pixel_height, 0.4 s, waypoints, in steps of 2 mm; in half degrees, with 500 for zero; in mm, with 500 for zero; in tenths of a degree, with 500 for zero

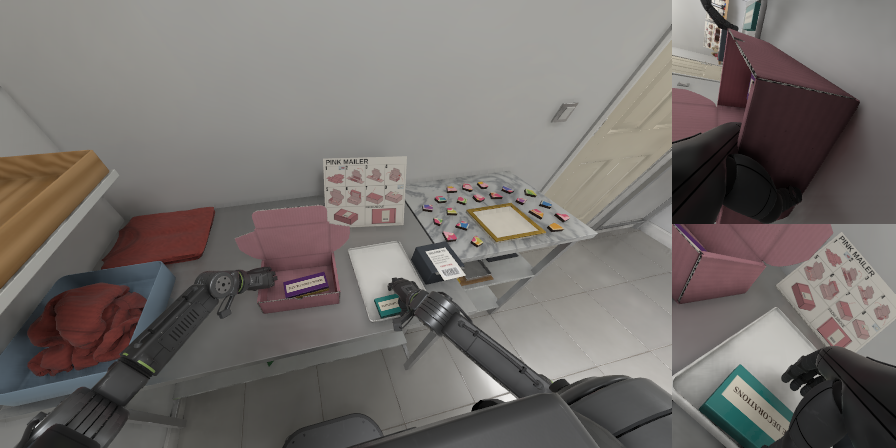R 181 633 311, 3 99 11, -24 -10 97, 69, tips 12 -2 104, 18 81 105, 3 80 105, -10 81 102, -23 80 90. L -233 662 387, -15 85 51, -98 -5 -20, 4, tips 13 -31 103, 16 -48 104, 4 -49 104, -10 -49 101, -23 -48 92. Base. Camera 1521, 0 71 71, 100 0 0

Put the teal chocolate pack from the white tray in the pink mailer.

R391299427491501499500t500500500i500499500m500500500r500499500l500501500 L265282429500500499496t504474487i500509496m500505498r500504498l500502499 B500500500
